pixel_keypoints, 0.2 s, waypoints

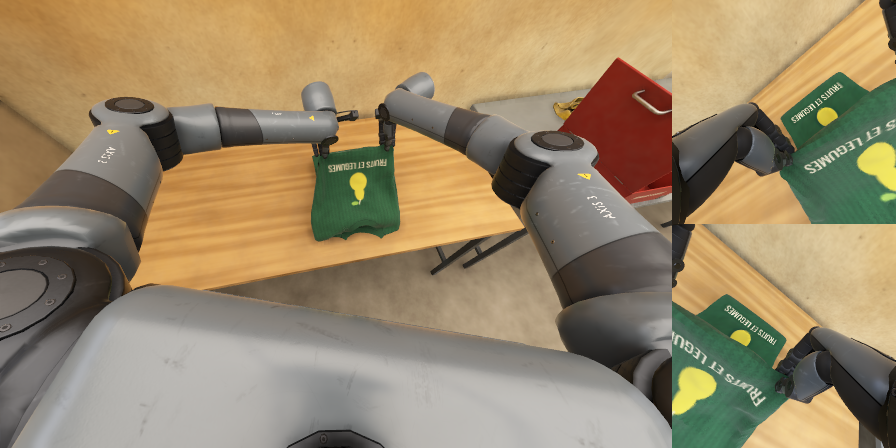R 167 -269 764, 4 66 75, -18 -73 66, 2, tips 13 35 124, 24 53 126, 6 55 125, -13 47 120. L -36 -238 746, 4 66 75, 19 73 -66, 0, tips 14 -39 123, 24 -50 125, 6 -52 125, -13 -47 121. Base. Head 9 62. Camera 793, 0 -47 -88

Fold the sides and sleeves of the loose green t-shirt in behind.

R554326479550383488548381479t510542478i498472486m500487493r501496498 L485337479489396483488391483t508461478i498525487m500513492r500500500 B500500500
